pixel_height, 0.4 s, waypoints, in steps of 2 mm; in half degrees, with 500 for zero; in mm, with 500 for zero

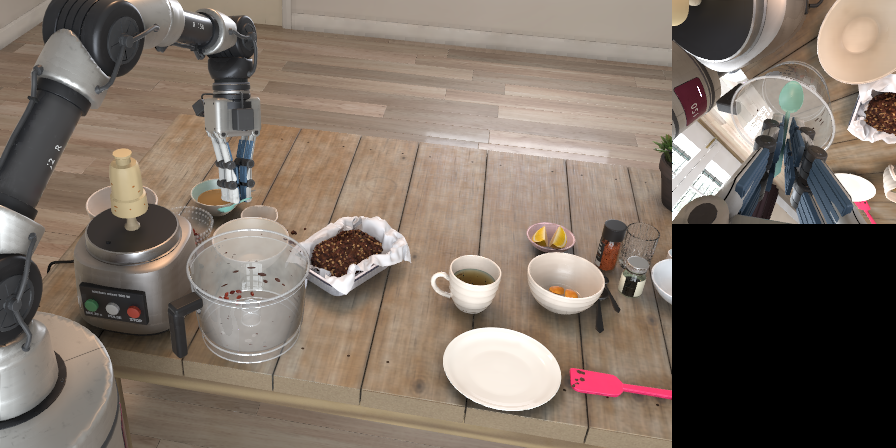R -153 724 1164, 5 91 -41, 83 19 53, 9. Camera 1731, 2 56 83, 100 -3 0

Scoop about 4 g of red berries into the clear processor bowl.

R227176492512450508491
